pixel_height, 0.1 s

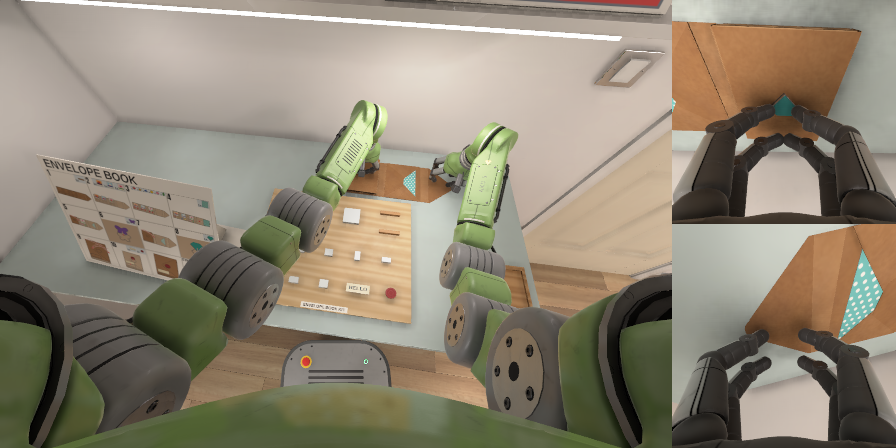R 350 665 558, -6 92 38, -94 -18 28, 32, tips 18 -24 147, 18 24 147, -18 24 147, -18 -24 146. L 86 653 597, 5 95 32, -99 0 15, 17, tips 18 15 146, 18 -18 147, -18 -7 144, -18 7 144. Base. Head 0 60. Camera 691, 0 87 50, 100 0 0

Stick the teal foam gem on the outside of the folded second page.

R442177022500500500503t501497501i500500499m500500499r500500500 L361165036500500500516t500512500i500492500m500481503r500519503 B500500500 E500500
